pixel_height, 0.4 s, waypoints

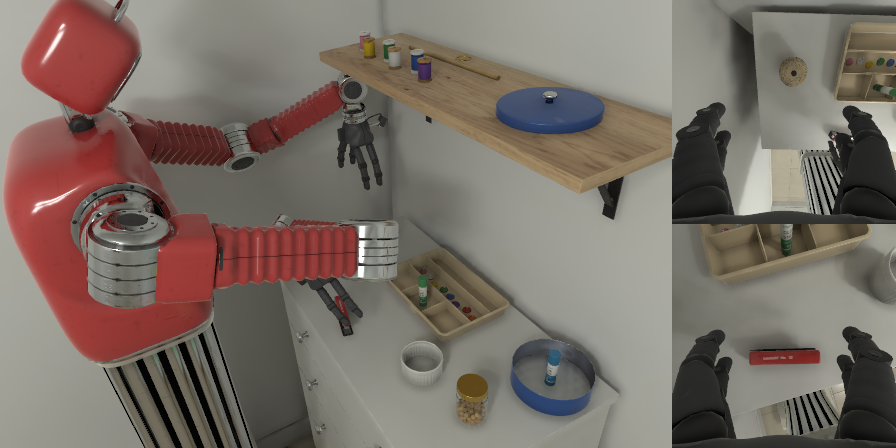R -64 825 936, 49 87 10, 19 0 -98, 126, tips 18 -74 146, 18 74 146, -18 73 146, -18 -74 147. L -4 649 1228, 0 100 0, 44 0 -90, 126, tips 18 74 147, 18 -74 147, -18 -74 147, -18 74 147. Camera 902, -6 55 83, 99 10 0

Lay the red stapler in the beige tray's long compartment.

R345303053499500501500t500500501i500501500m500500500r500500499 L358171253
